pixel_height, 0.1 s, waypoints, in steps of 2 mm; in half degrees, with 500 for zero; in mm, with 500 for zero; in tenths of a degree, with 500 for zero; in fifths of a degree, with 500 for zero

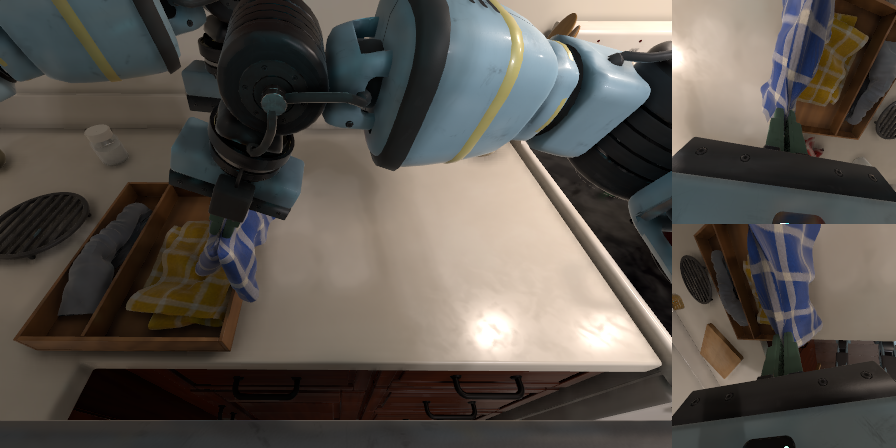R -135 263 229, -45 89 7, 89 45 1, 3. L -139 263 370, -11 99 -6, -99 -11 0, 4. Base. Head 0 49. Camera 1373, 0 75 66, 100 0 0

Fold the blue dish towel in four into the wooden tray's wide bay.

R196224555500500502497 L223155554499500494497 B500500500 E502501
